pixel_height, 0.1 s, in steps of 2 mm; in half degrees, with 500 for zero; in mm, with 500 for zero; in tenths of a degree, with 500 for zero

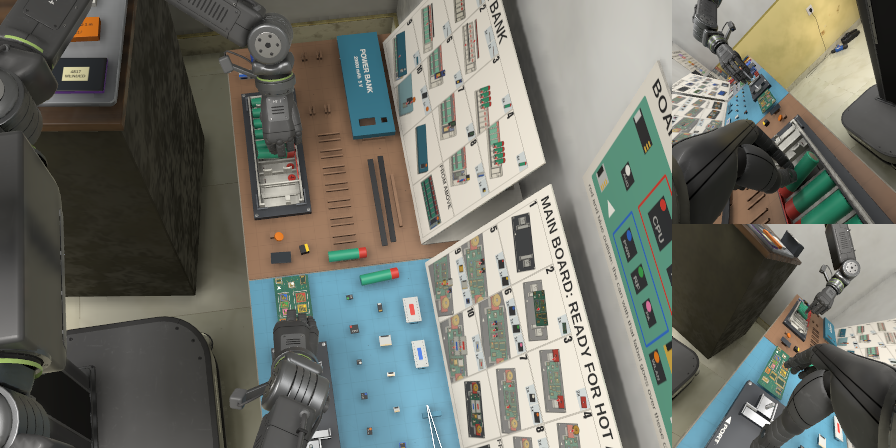R -58 1205 312, 0 100 0, -7 0 100, 81, tips 13 -10 103, 18 89 104, 3 90 105, -11 90 102, -24 88 86. L -90 1238 688, 0 100 0, -13 0 99, 0, tips 13 -34 104, 14 -45 106, 5 -37 62, -8 -34 56, -18 -33 50. Base. Camera 2140, 1 92 40, 100 -1 0

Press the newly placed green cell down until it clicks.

R287353467i500500500 L274148447500500500500t501491497i501509497m500500498r500500498l500500498 B500500500
